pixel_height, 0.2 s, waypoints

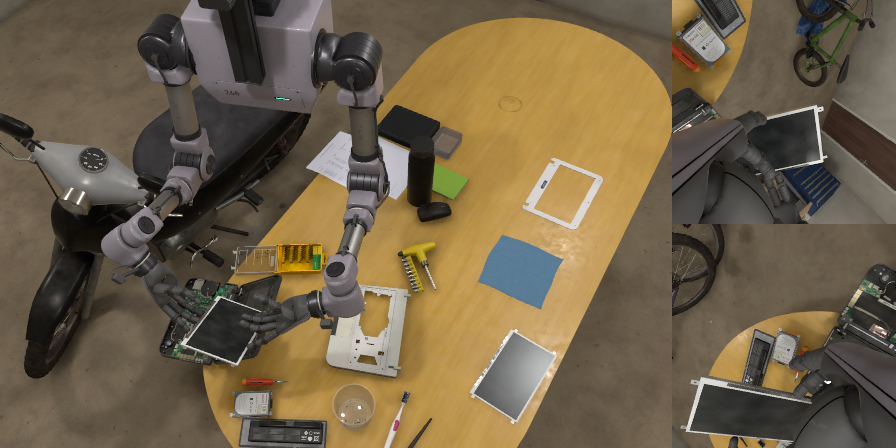R -426 1328 749, 89 16 -42, -21 97 -8, 96, tips 15 -12 123, 28 125 114, 5 105 127, -16 107 121, -40 102 103. L -275 1295 712, -91 -42 3, 42 -89 19, 96, tips 15 12 123, 31 -146 93, 5 -99 125, -15 -98 122, -44 -122 86. Base. Camera 1695, -5 80 59, 100 6 0

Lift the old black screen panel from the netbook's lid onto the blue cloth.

R192308368498500497500t500500500i500500500m500492502r500500500 L248311402502502504500t500500500i498513514m500501500r500500500l500500500 B500500500
